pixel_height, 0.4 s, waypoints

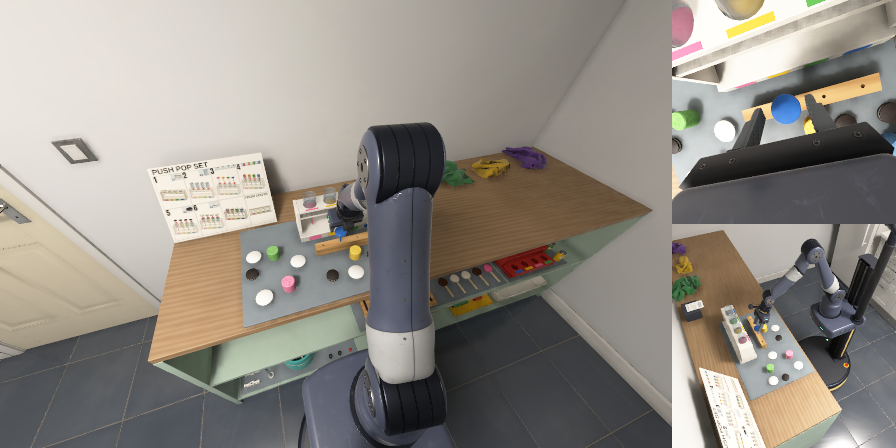R 18 614 584, -12 92 38, 95 0 30, 59. Base. Head -17 46. Camera 743, 0 72 70, 100 0 0

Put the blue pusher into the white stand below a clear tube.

R340228116499500499500 B500500500
